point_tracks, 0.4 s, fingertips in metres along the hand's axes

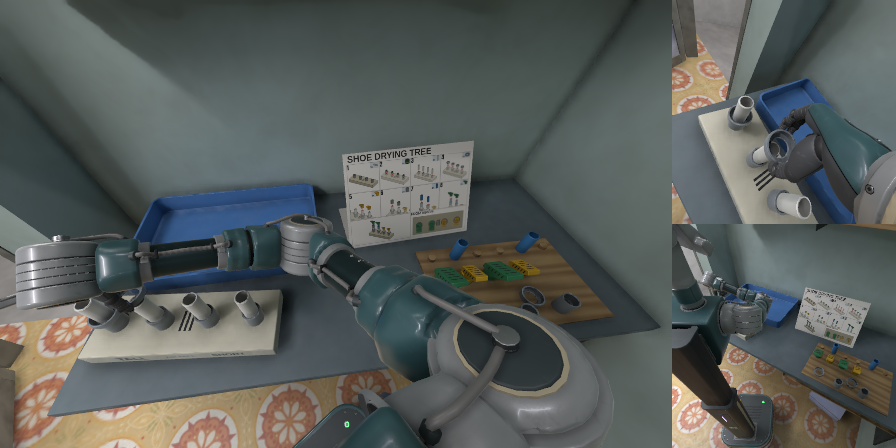R -420 139 482, -7 69 72, -60 -60 53, 51, tips 15 13 124, 24 79 125, 6 80 126, -10 43 56, -22 42 51. Base. Head -37 48. Camera 1476, 0 -67 -75
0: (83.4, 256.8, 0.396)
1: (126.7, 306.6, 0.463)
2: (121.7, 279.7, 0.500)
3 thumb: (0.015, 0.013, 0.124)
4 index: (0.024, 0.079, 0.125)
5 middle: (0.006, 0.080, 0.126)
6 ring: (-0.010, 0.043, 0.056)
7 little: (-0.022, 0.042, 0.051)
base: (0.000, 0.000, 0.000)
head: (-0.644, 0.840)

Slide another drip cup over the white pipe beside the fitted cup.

0: (89.7, 264.1, 0.408)
1: (131.1, 308.2, 0.480)
2: (127.0, 287.3, 0.509)
3 thumb: (0.016, 0.029, 0.122)
4 index: (0.024, 0.071, 0.125)
5 middle: (0.006, 0.073, 0.124)
7 little: (-0.021, 0.041, 0.052)
